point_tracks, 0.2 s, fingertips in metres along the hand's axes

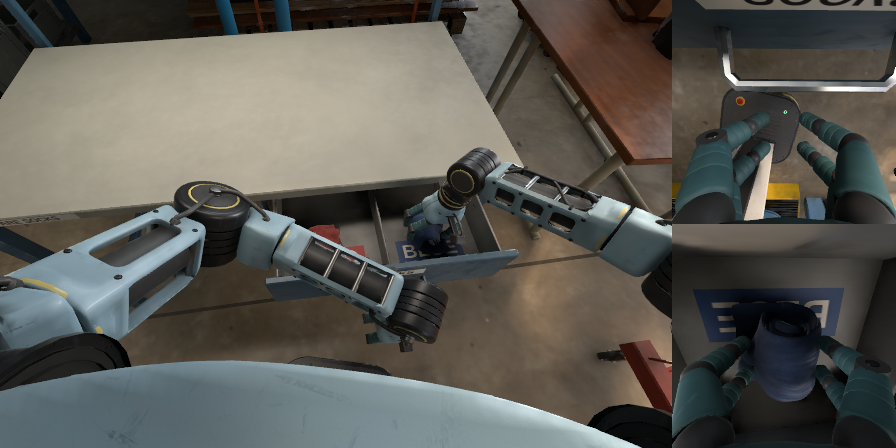R 216 11 712, -11 46 88, -99 5 -15, 69, tips 19 -42 131, 19 42 131, -19 42 131, -19 -42 131. L 108 209 601, -1 42 91, 99 -10 6, 30, tips 18 24 131, 19 -22 131, -19 -23 131, -19 23 131. Base. Head 7 60. Camera 1345, 0 -50 -87
0: (447.0, 201.4, 0.607)
1: (442.2, 226.4, 0.719)
2: (407.4, 228.5, 0.706)
3 thumb: (0.019, -0.042, 0.131)
4 index: (0.019, 0.042, 0.131)
5 middle: (-0.019, 0.042, 0.131)
6 ring: (-0.019, -0.042, 0.131)
10: (401.1, 318.8, 0.492)
11: (400.6, 324.9, 0.602)
12: (376.4, 327.9, 0.599)
13 thumb: (0.018, 0.024, 0.131)
14 index: (0.019, -0.022, 0.131)
15 middle: (-0.019, -0.023, 0.131)
16 ring: (-0.019, 0.023, 0.131)
base: (0.000, 0.000, 0.000)
head: (0.120, 1.049)

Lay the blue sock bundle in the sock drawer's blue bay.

0: (448.2, 196.8, 0.592)
1: (446.9, 222.9, 0.705)
2: (405.4, 225.6, 0.691)
3 thumb: (0.019, -0.050, 0.131)
4 index: (0.019, 0.050, 0.131)
5 middle: (-0.019, 0.050, 0.131)
6 ring: (-0.019, -0.050, 0.131)
10: (401.1, 318.8, 0.492)
11: (400.7, 324.9, 0.602)
12: (376.4, 327.9, 0.599)
14 index: (0.019, -0.023, 0.131)
